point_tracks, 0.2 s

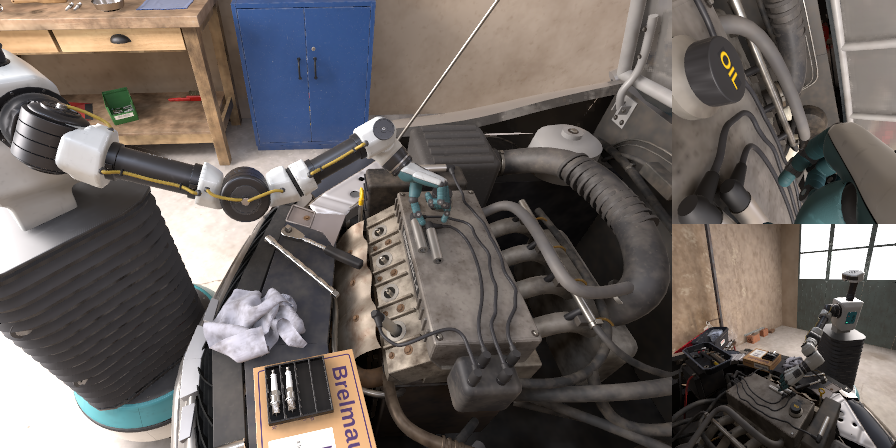R 224 -12 858, 15 98 14, 98 -13 -15, 20, tips 15 22 124, 15 72 125, 6 43 74, -10 40 66, -22 39 59. Camera 1454, 0 -70 -71
0: (426.0, 165.7, 0.842)
1: (423.2, 218.7, 0.861)
2: (440.8, 216.5, 0.855)
3: (0.015, 0.022, 0.124)
4: (0.015, 0.072, 0.125)
5: (0.006, 0.043, 0.074)
6: (-0.010, 0.040, 0.066)
7: (-0.022, 0.039, 0.059)

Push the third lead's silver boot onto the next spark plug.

0: (427.2, 172.8, 0.852)
1: (423.8, 225.0, 0.871)
2: (441.3, 223.1, 0.865)
7: (-0.021, 0.039, 0.059)
